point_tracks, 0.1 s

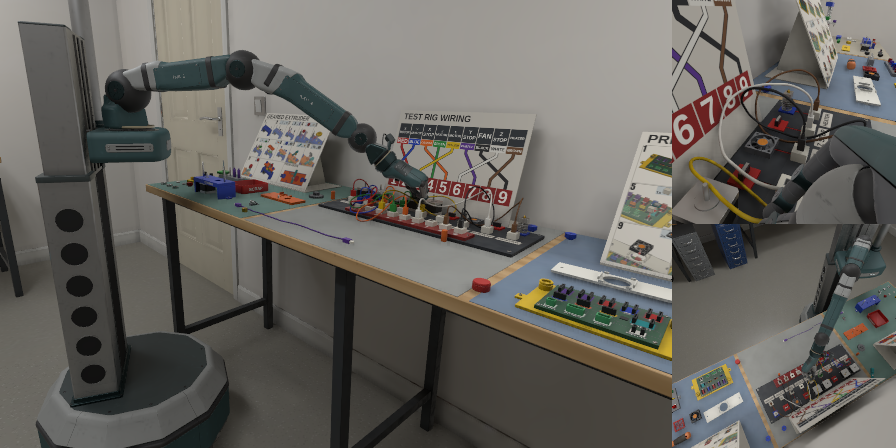R 233 -64 1127, 38 69 62, 69 24 -69, 0, tips 16 39 126, 19 51 126, 7 44 67. Base. Camera 297, 3 -96 -27
0: (408.4, 165.5, 1.053)
1: (417.0, 198.9, 1.134)
2: (423.0, 200.3, 1.120)
3: (0.016, 0.039, 0.126)
4: (0.019, 0.051, 0.126)
5: (0.007, 0.044, 0.067)
base: (0.000, 0.000, 0.000)

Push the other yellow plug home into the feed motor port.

0: (409.7, 168.8, 1.058)
1: (416.5, 202.2, 1.139)
2: (422.5, 203.9, 1.125)
3: (0.016, 0.054, 0.121)
4: (0.019, 0.040, 0.121)
5: (0.007, 0.043, 0.064)
